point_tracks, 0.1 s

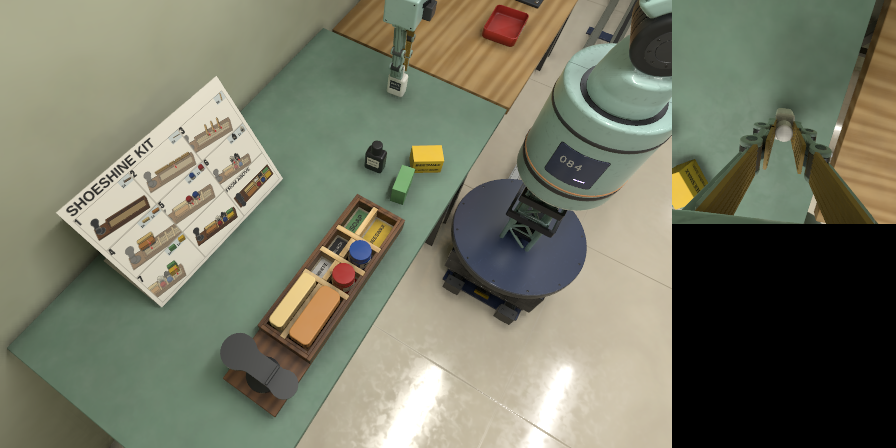R 171 -422 1255, 0 48 88, 46 -78 43, 26. Camera 1814, 0 -48 -88
0: (404.7, 27.1, 1.149)
1: (395.5, 70.6, 1.245)
2: (402.5, 59.7, 1.264)

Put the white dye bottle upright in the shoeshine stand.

0: (405.4, 18.8, 1.117)
1: (396.9, 63.1, 1.215)
2: (402.1, 54.1, 1.230)
